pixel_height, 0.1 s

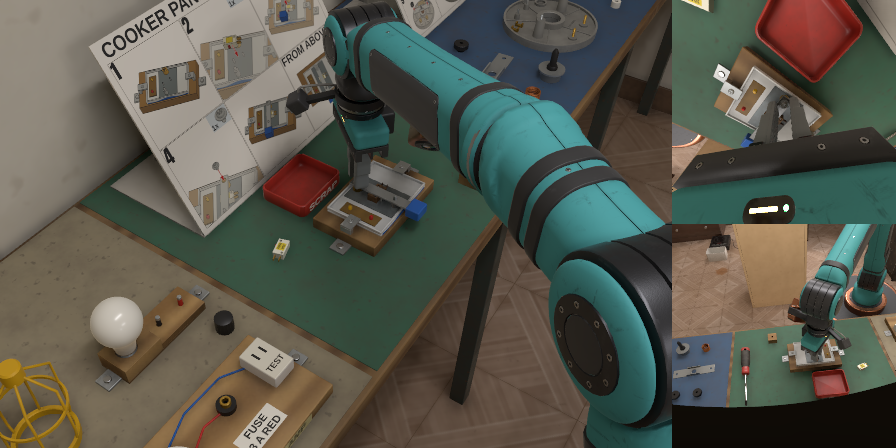R 30 732 813, -1 100 0, -28 0 96, 17. Camera 788, 0 72 70, 100 0 0

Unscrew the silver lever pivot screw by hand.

R357173055500569500500
